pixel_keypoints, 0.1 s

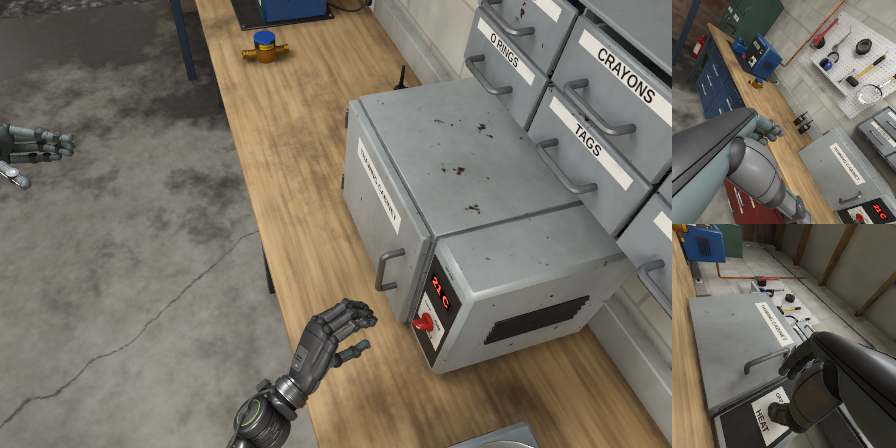R 49 201 942, 86 -13 49, -4 -98 -19, 47, tips 18 24 148, 24 87 149, 5 90 149, -15 84 145, -34 88 130. L -543 -119 924, 94 32 9, -16 68 -72, 114, tips 18 13 147, 25 -124 148, 5 -124 149, -15 -125 145, -33 -123 122. Camera 1867, 3 -62 -78

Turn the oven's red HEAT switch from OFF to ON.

R448681488504686498504625489t500488500i501511500m500511500r500513500l501513500 L149371500
